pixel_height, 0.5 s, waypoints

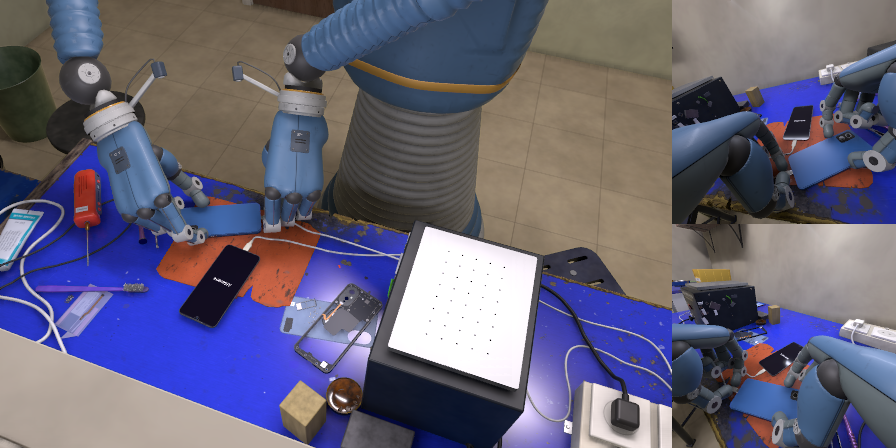R -247 805 645, 49 87 8, 12 2 -99, 33, tips 27 35 187, 29 115 189, 11 71 105, -18 68 93. L -114 822 660, -23 97 -6, -12 3 99, 0, tips 30 -60 176, 34 -88 179, 11 -72 101, -19 -69 91. Camera 829, 1 79 62, 100 -2 0

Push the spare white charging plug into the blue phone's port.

R204216024500500500485t503518495i502483495m500500498r500501498 L268217007500500500500t505484492i502515492m500500500r500500500
